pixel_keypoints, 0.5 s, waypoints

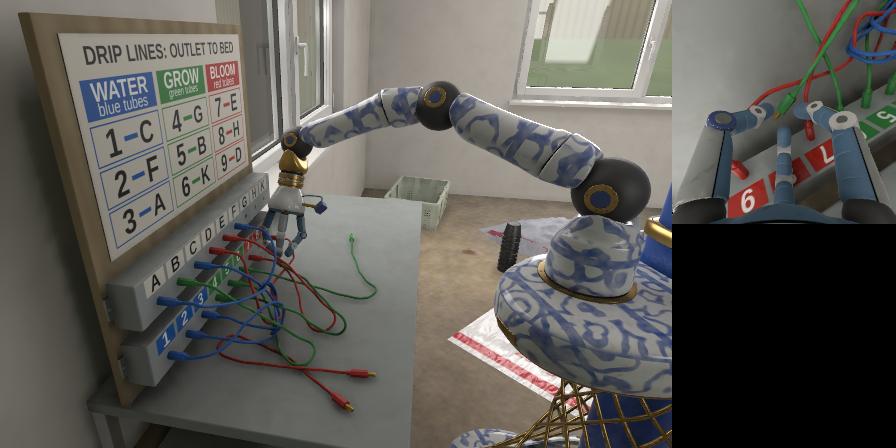R -131 61 999, -17 98 6, -83 -11 -55, 27, tips 0 -22 147, 19 11 146, -19 11 147. Base. Camera 529, 0 -92 -40

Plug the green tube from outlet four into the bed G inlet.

R450476495450552492434551496t500500500i500500500m501500500 B500500500
